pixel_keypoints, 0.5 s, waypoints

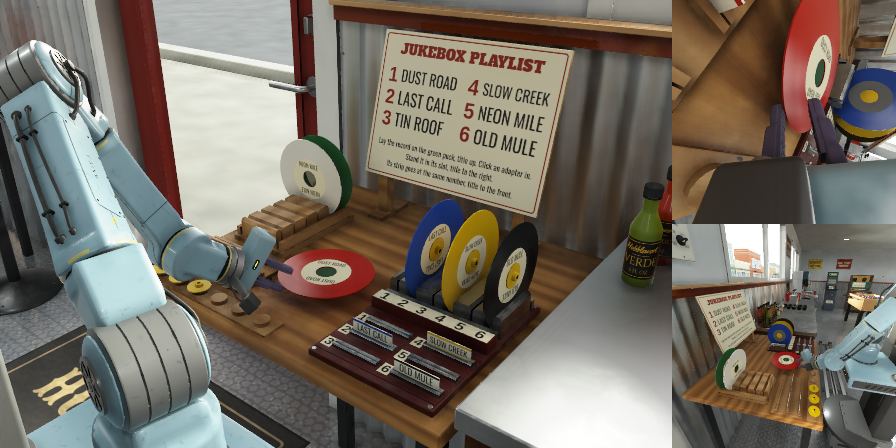R -102 104 1193, 76 33 57, 48 -87 -13, 24. Base. Camera 647, -3 -90 -44

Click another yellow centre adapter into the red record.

R353487500380571493398552504 B500500500
